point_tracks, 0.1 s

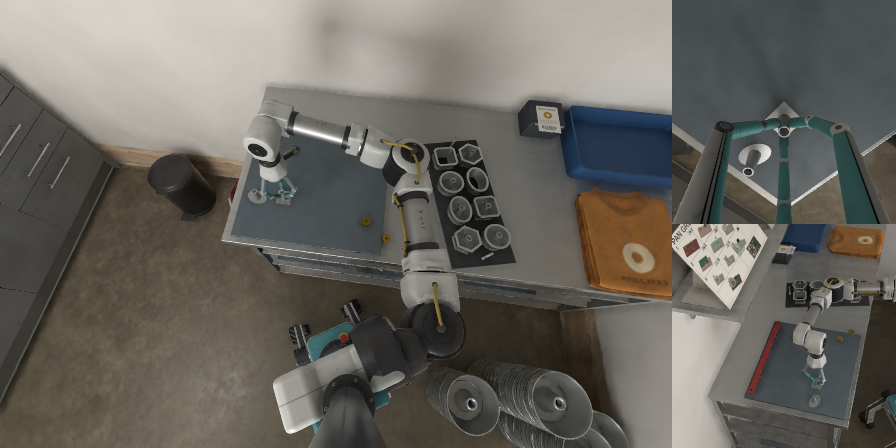R -180 -104 970, 0 36 93, 13 93 -35, 13, tips 0 -12 199, 11 7 199, -12 7 199. Base. Camera 913, 0 -36 -93
0: (274.9, 173.8, 0.858)
1: (281.4, 187.8, 0.976)
2: (282.0, 196.6, 0.964)
3: (0.000, -0.012, 0.199)
4: (0.011, 0.007, 0.199)
5: (-0.012, 0.007, 0.199)
base: (0.000, 0.000, 0.000)

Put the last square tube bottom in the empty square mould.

0: (274.8, 173.8, 0.858)
1: (281.5, 189.5, 0.973)
2: (281.9, 194.8, 0.966)
3: (0.000, 0.001, 0.194)
4: (-0.008, -0.005, 0.191)
5: (0.007, -0.005, 0.190)
